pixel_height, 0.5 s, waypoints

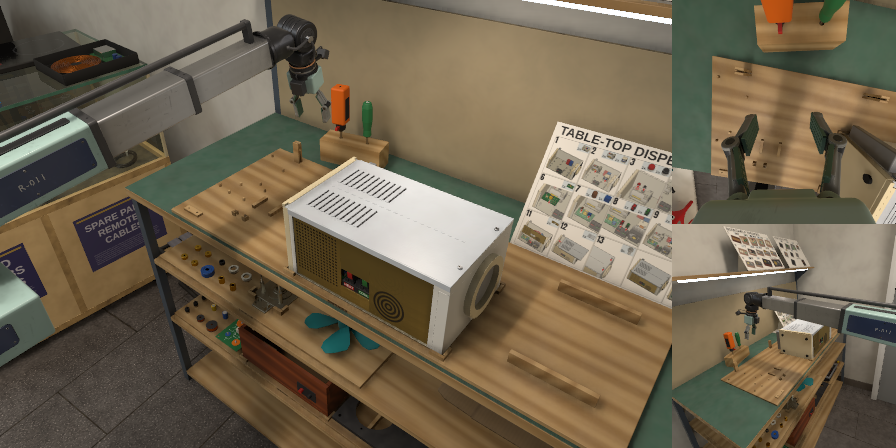R -74 612 1288, 10 97 22, 89 1 -45, 66. Base. Camera 829, -1 60 80, 100 2 0

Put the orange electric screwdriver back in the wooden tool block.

R311113219500500500500 B500500500
